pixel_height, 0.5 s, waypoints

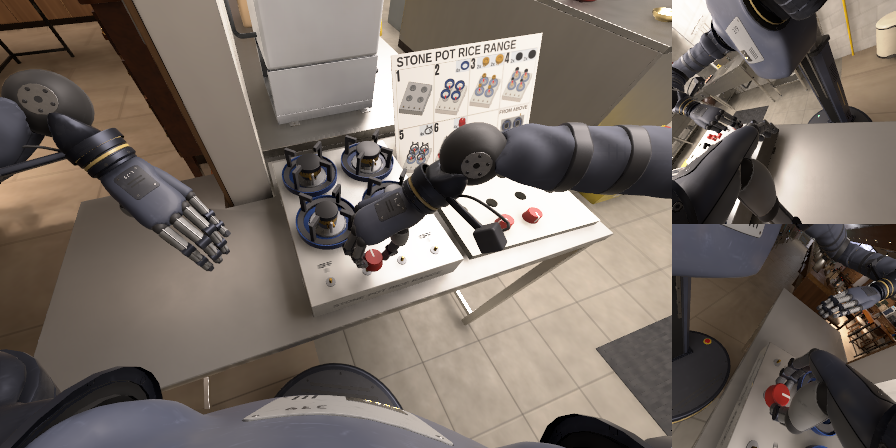R 65 404 218, 1 100 1, -98 1 -19, 24, tips 15 26 124, 23 65 125, 7 65 125, -10 44 56, -22 42 51. L -254 365 222, -1 100 -1, -85 0 53, 96, tips 15 31 112, 21 -124 112, 4 -125 113, -12 -125 109, -29 -121 89. Base. Camera 525, 0 82 58, 100 0 0

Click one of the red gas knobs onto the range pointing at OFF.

R369258116500500501485t502525492i499487496m499487495r500499500l501500500 L179241161501500500500t500500500i500500500m500500500r500500500l500500501 B500500500
